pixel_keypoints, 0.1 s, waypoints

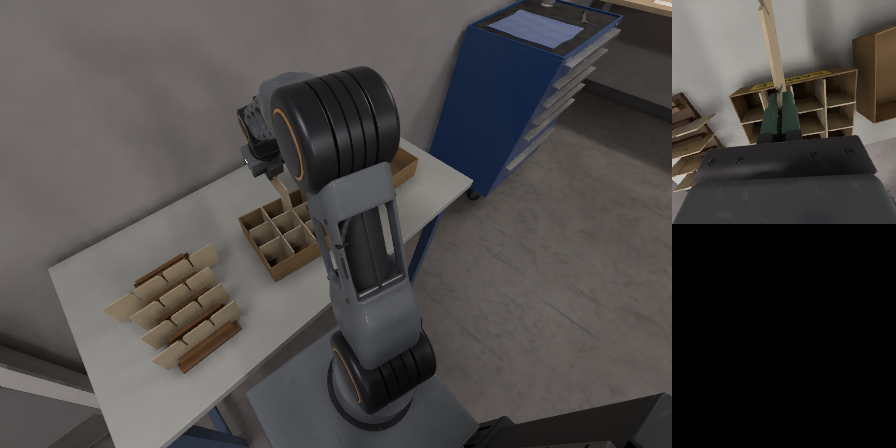R -163 -130 756, -12 33 94, 83 -48 27, 2. Base. Camera 698, 0 -61 -79

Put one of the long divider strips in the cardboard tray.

R452364540457406540463405532 B500500500
